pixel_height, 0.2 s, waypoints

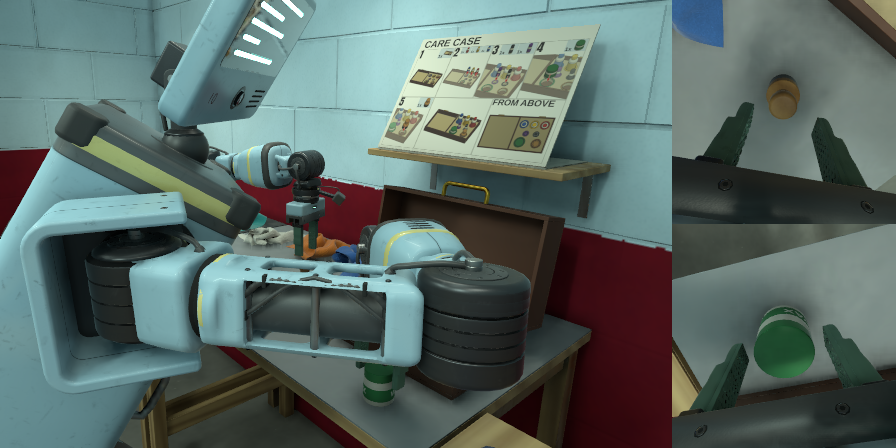R 81 425 700, -1 100 0, -67 0 74, 71. L -66 365 1162, 1 100 0, -46 0 -89, 56. Base. Camera 477, 1 25 97, 100 -3 0

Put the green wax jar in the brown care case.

R378371048500500500500 L305246112 B500500500
